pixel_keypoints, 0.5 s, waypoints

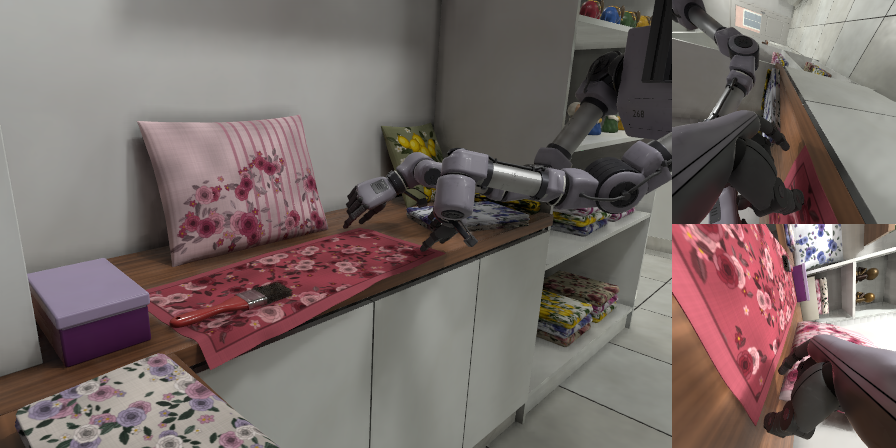R 49 -8 1298, -55 62 57, -68 7 -73, 35, tips 15 12 124, 24 81 126, 5 43 74, -11 40 66, -27 38 59. L 229 41 1131, -41 58 70, -68 32 -66, 36, tips 15 -12 124, 24 -81 125, 5 -44 75, -11 -40 66, -27 -38 59. Base. Camera 376, 1 -96 -27

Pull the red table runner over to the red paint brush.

R546450504527492506511494501t500499501i500499500m500500500r500501500l500500499 L628477506591528506602518503t500500500i500500500m500500500r500499500l500500499 B500500500
